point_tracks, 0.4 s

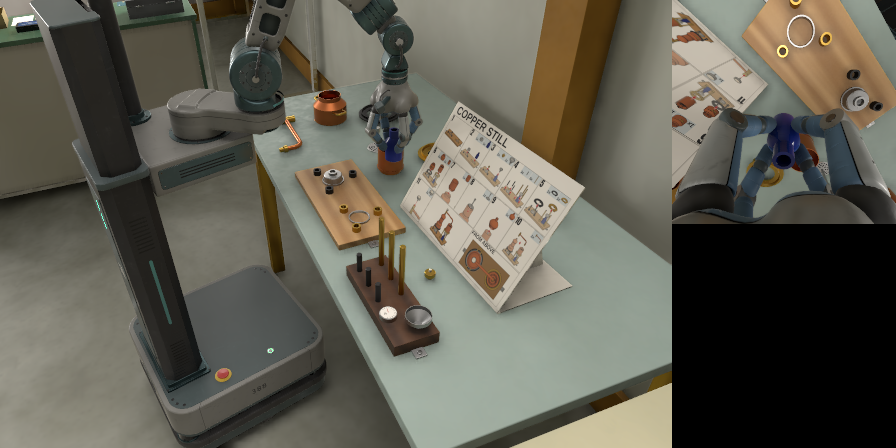R 141 -202 1358, 5 80 60, -36 -55 76, 36, tips 0 -27 156, 26 0 156, 0 28 157, -29 0 156. Base. Camera 1534, -4 -80 -60
0: (393.3, 95.1, 1.286)
1: (397.6, 145.9, 1.337)
2: (387.6, 136.0, 1.379)
3: (0.000, -0.027, 0.156)
4: (0.026, 0.000, 0.156)
5: (0.000, 0.028, 0.157)
6: (-0.029, 0.000, 0.156)
base: (0.000, 0.000, 0.000)

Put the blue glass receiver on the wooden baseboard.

0: (393.1, 94.8, 1.286)
1: (396.2, 144.3, 1.342)
2: (388.8, 137.0, 1.373)
3: (0.000, -0.013, 0.150)
4: (0.006, 0.000, 0.147)
5: (-0.001, 0.005, 0.146)
6: (-0.007, 0.000, 0.146)
base: (-0.057, 0.003, -0.109)
